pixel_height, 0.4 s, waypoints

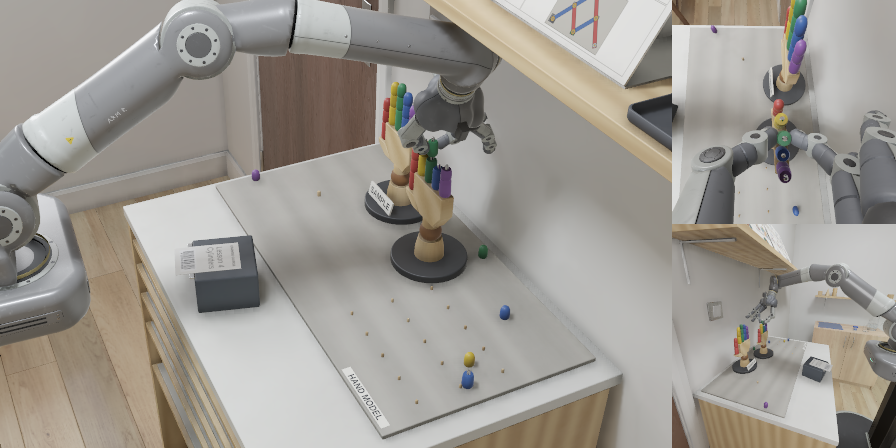R 169 867 1430, -10 86 50, 95 -7 31, 11, tips 0 -18 175, 30 103 174, 0 16 177, -30 95 176. Base. Camera 1127, 0 59 81, 100 0 0

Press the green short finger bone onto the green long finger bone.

R432146252500500500489t500527487i500506496m500461477r500500500 B500500500
